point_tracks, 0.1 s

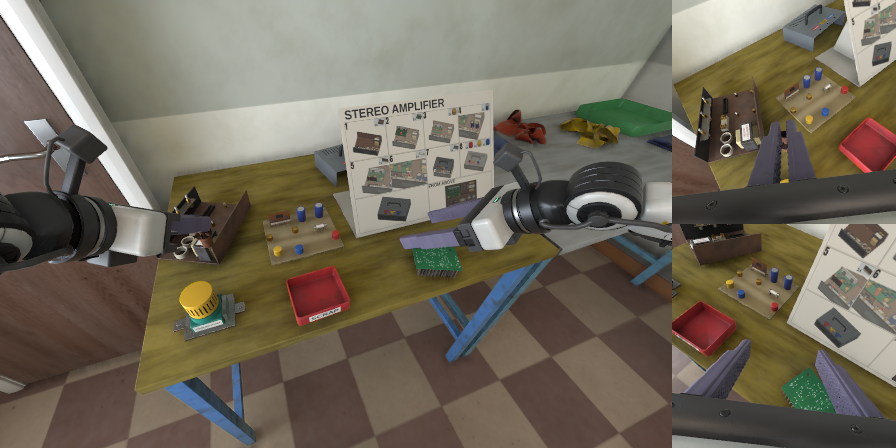R 170 9 520, -52 16 84, 70 -49 52, 90. L -234 -2 449, 17 -2 99, 97 15 -16, 9. Base. Head -11 43. Camera 1317, 0 -73 -68
0: (481.5, 216.7, 0.419)
1: (405.7, 242.3, 0.491)
2: (435.5, 214.3, 0.549)
10: (131.7, 224.0, 0.331)
11: (204.6, 223.4, 0.447)
12: (189.6, 220.8, 0.451)
base: (0.000, 0.000, 0.000)
head: (-0.193, 0.752)

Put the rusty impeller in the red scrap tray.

10: (157.5, 230.9, 0.324)
11: (230.0, 230.8, 0.436)
12: (220.3, 227.5, 0.442)
